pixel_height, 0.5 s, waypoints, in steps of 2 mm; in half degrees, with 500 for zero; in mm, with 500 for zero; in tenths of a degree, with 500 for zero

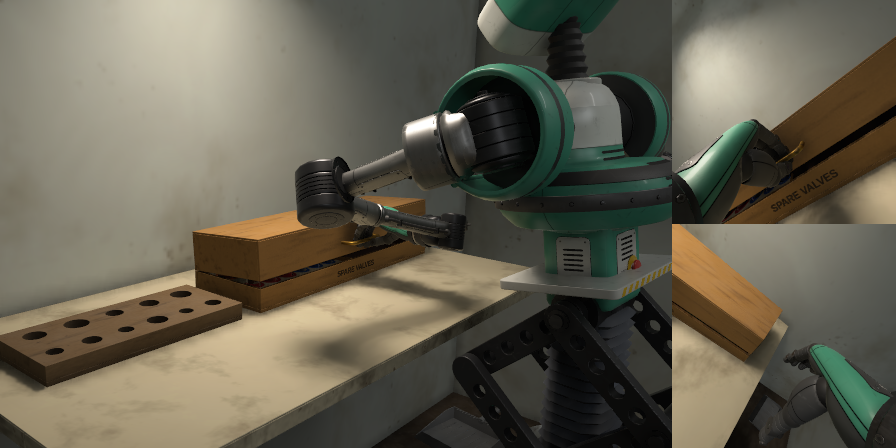R 351 230 1623, 0 100 1, -79 0 62, 96, tips 15 -12 123, 21 103 125, 4 106 125, -13 107 121, -28 102 104. L 77 341 1399, -57 69 45, 54 72 -43, 0, tips 15 -44 123, 21 -52 125, 4 -49 123, -12 -47 121, -28 -55 110. Base. Camera 1209, 0 21 98, 100 -2 0

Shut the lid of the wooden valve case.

R474178490499499501500t500500500i500503499m500500500r500500500l499503498 L368244430501500502500t503481492i500508497m500502499r500501499l501504499 B500500500
